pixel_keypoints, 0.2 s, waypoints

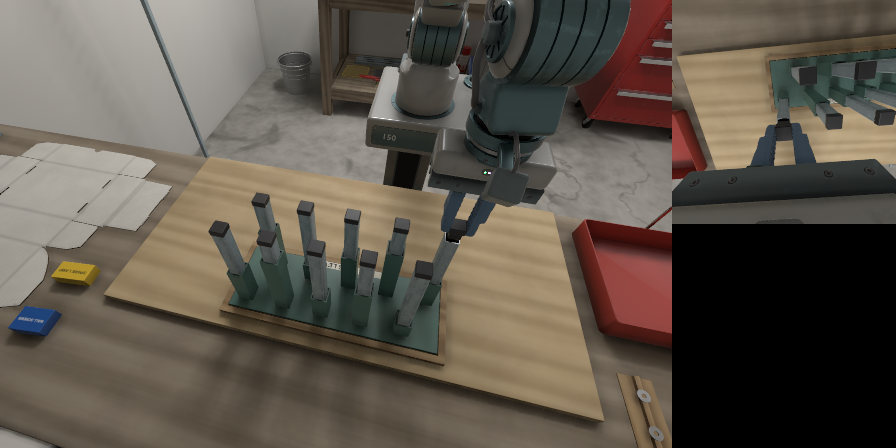R 159 -1 409, 0 63 78, -97 -19 15, 20. Base. Camera 559, -1 -63 -77

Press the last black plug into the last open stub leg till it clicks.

R658384503629499506614495498 B500500500
